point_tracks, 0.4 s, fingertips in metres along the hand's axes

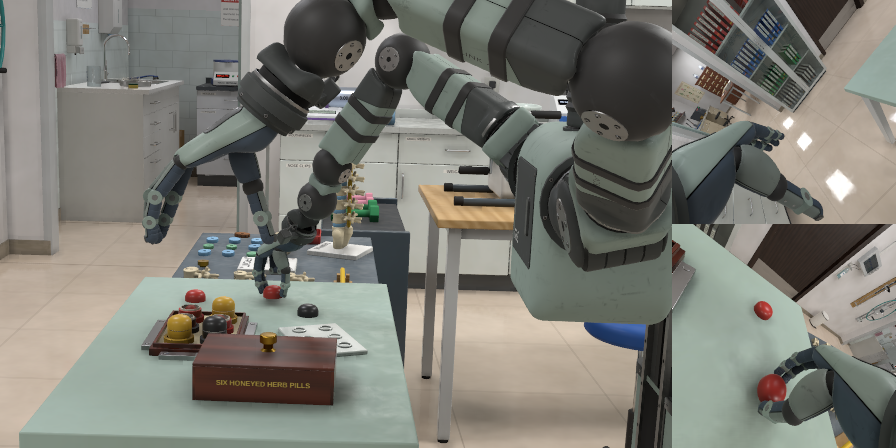R -118 120 1772, -1 98 19, -77 -13 63, 34, tips 13 13 105, 20 60 106, 5 59 106, -9 34 56. L -111 7 861, -3 98 19, 100 4 -3, 81, tips 13 10 103, 18 -89 104, 3 -89 105, -11 -90 102. Base. Camera 482, 3 -98 -19
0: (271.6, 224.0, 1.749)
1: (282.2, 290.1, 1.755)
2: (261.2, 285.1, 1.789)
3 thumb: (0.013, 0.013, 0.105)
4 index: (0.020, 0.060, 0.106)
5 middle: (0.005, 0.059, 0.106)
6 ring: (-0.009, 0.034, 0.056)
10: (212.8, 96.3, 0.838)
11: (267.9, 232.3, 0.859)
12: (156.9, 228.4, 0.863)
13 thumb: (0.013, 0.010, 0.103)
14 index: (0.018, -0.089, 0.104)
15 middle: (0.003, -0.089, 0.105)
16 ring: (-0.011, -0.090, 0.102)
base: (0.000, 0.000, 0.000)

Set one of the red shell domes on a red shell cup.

0: (253.1, 195.7, 1.697)
1: (260.7, 263.1, 1.708)
2: (246.3, 260.0, 1.731)
3 thumb: (0.013, 0.024, 0.103)
4 index: (0.020, 0.056, 0.105)
5 middle: (0.005, 0.053, 0.104)
6 ring: (-0.009, 0.034, 0.053)
10: (213.5, 96.2, 0.838)
11: (268.6, 232.3, 0.859)
12: (157.5, 228.3, 0.862)
